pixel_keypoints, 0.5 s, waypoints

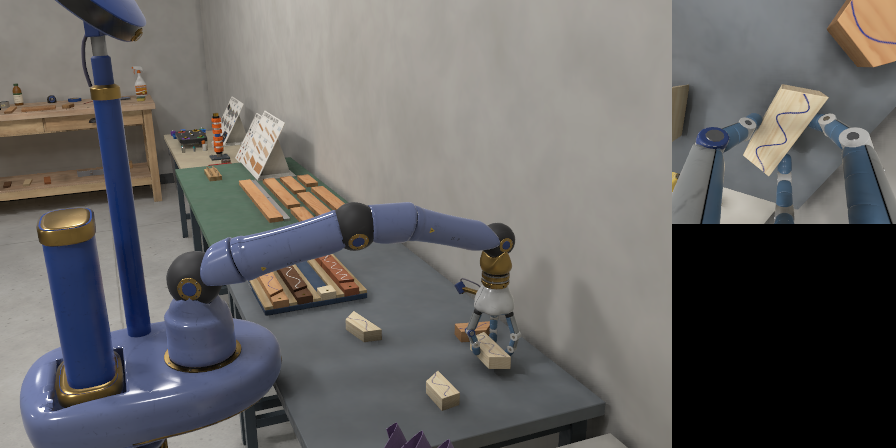R 352 272 1510, 3 95 32, 96 -12 25, 59, tips 0 -37 151, 33 20 151, -32 19 150. Base. Camera 807, -3 -95 -32

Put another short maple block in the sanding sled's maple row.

R632563523617637524643632521t500505499i499498500m501497499 B500500500
